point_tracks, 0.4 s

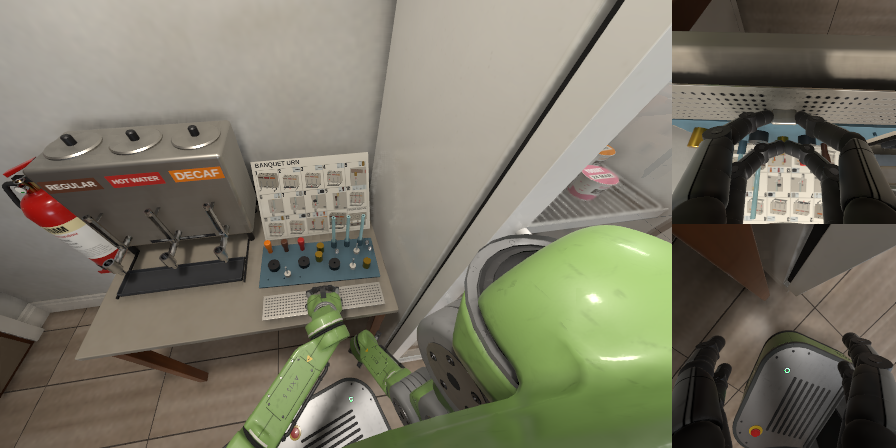R 128 541 960, 15 60 78, 79 41 -46, 126, tips 18 -74 147, 18 74 147, -18 74 147, -18 -74 147. L -41 222 759, -9 -3 100, -99 11 -9, 22, tips 18 19 146, 18 -19 146, -18 -4 141, -18 6 141. Base. Head -26 50. Camera 1527, 0 -64 -77
0: (365.4, 352.4, 0.866)
1: (351.9, 346.0, 0.994)
2: (382.8, 370.3, 0.927)
3: (0.018, -0.074, 0.147)
4: (0.018, 0.074, 0.147)
5: (-0.018, 0.074, 0.147)
6: (-0.018, -0.074, 0.147)
10: (323.8, 307.1, 0.639)
11: (315.6, 293.7, 0.757)
12: (328.6, 291.9, 0.760)
13: (0.018, 0.019, 0.146)
14: (0.018, -0.019, 0.146)
15: (-0.018, -0.004, 0.141)
16: (-0.018, 0.006, 0.141)
base: (0.000, 0.000, 0.000)
head: (-0.446, 0.875)

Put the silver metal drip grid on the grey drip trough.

0: (365.4, 352.4, 0.866)
1: (351.9, 346.0, 0.994)
2: (382.8, 370.3, 0.926)
10: (323.6, 303.7, 0.621)
11: (317.7, 290.0, 0.739)
12: (326.3, 288.8, 0.741)
13: (0.018, -0.003, 0.137)
14: (0.018, 0.012, 0.131)
15: (-0.018, 0.011, 0.133)
16: (-0.018, -0.010, 0.134)
